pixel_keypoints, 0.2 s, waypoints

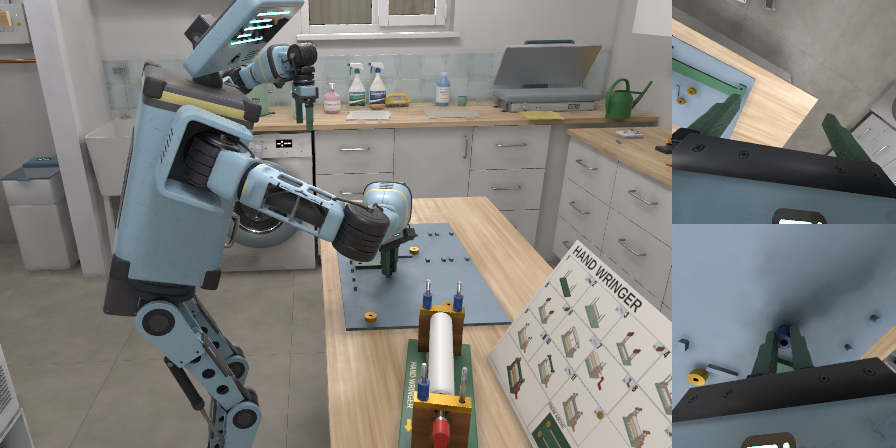R 142 120 1426, 1 92 38, -75 26 -61, 18. L -100 -321 1705, 1 92 39, -32 -36 88, 110. Base. Camera 689, -1 -92 -38

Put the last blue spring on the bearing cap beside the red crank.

R554494476556557473550560481 L467291500463343500473355500 B500500500
